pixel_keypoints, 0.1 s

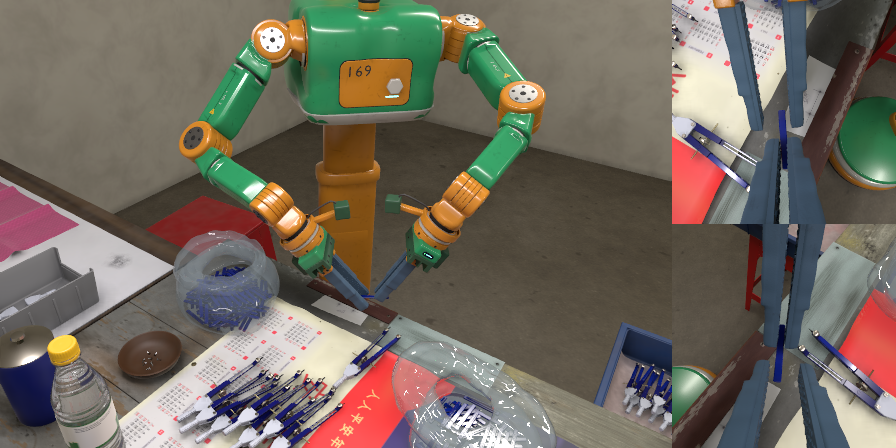R 43 125 922, 63 68 37, -7 52 -85, 24. L 79 116 918, -51 70 49, 7 -53 84, 5. Camera 1412, 1 -85 -53

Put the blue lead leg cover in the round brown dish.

R478534505523592502522613507 L586528500545593498545605502
